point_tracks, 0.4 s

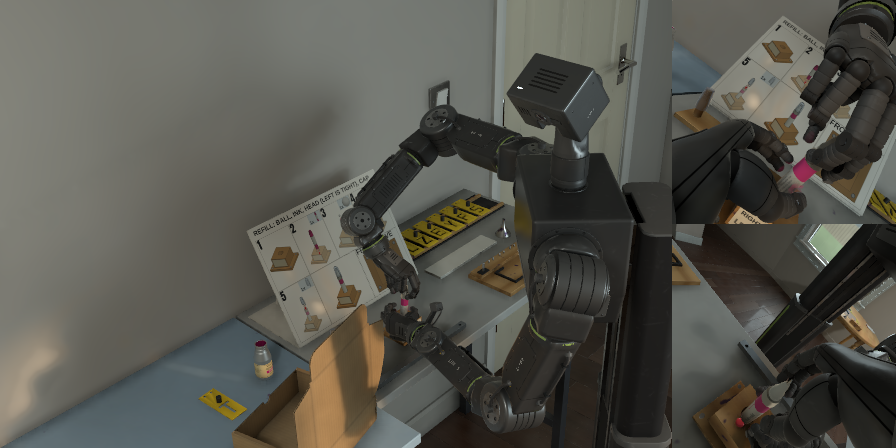R 153 159 2023, 8 86 50, 85 20 -48, 33, tips 14 17 104, 19 68 106, 6 57 103, -8 35 50, -18 34 45. L 157 200 2042, 20 -28 94, 98 4 -20, 31, tips 13 -18 104, 20 -61 105, 5 -61 105, -8 -34 55, -18 -33 50. Base. Camera 1245, -6 -87 -49
0: (398.5, 247.7, 1.963)
1: (390.6, 288.7, 2.036)
2: (410.9, 294.2, 2.011)
3: (0.014, 0.017, 0.104)
4: (0.019, 0.068, 0.106)
5: (0.006, 0.057, 0.103)
6: (-0.008, 0.035, 0.050)
7: (-0.018, 0.034, 0.045)
10: (394.9, 328.3, 1.929)
11: (412.7, 308.8, 2.037)
12: (391.2, 307.5, 2.047)
13: (0.013, -0.018, 0.104)
14: (0.020, -0.061, 0.105)
15: (0.005, -0.061, 0.105)
16: (-0.008, -0.034, 0.055)
17: (-0.018, -0.033, 0.050)
base: (0.000, 0.000, 0.000)

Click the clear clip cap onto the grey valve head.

0: (397.2, 233.5, 1.946)
1: (388.1, 272.4, 2.030)
2: (411.4, 284.1, 1.981)
3: (0.013, 0.007, 0.104)
4: (0.020, 0.073, 0.105)
5: (0.005, 0.072, 0.105)
6: (-0.008, 0.034, 0.054)
7: (-0.018, 0.034, 0.048)
10: (395.0, 328.1, 1.930)
11: (412.7, 308.6, 2.037)
12: (391.4, 307.3, 2.047)
13: (0.012, -0.018, 0.104)
16: (-0.008, -0.034, 0.056)
